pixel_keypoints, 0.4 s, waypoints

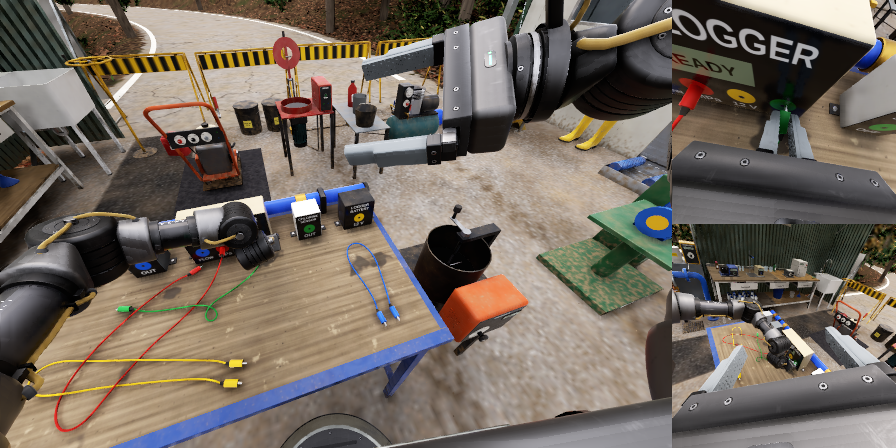R 33 -122 254, -91 -2 41, 18 -92 36, 110. L -232 62 759, -22 1 98, 95 -21 21, 13. Base. Head -7 45. Camera 640, 0 -71 -71

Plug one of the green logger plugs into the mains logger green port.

R664288507520400506536263505 L420534507428527504421530508 B500500500
